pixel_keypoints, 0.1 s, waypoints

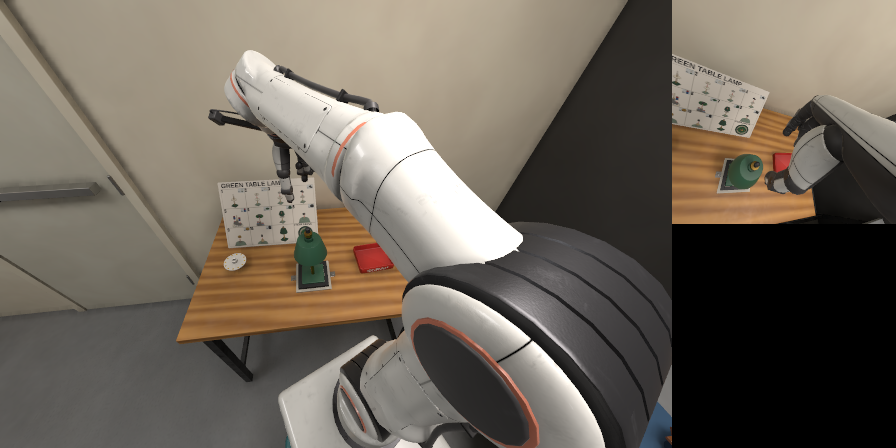R -106 -109 625, -1 74 67, 28 -64 71, 53, tips 22 15 177, 21 116 178, 8 62 105, -14 57 94, -30 55 85. Camera 797, 0 -73 -68

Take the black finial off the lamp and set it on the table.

R466428624465486629475473590t501515483i502480478m500500500r500500500l500500501
